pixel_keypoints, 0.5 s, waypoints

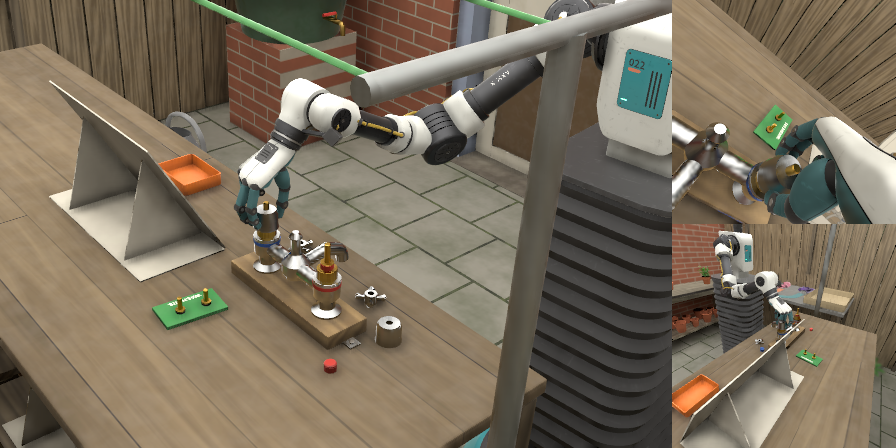R -128 -14 1602, -2 86 51, -78 31 -55, 39, tips 15 19 124, 24 73 125, 6 74 125, -10 40 61, -21 40 56. Base. Camera 949, 2 -86 -51

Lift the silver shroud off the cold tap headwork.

R425342490437428488417438493t501520495i499490498m500490497r500500497l500501497 B500500500
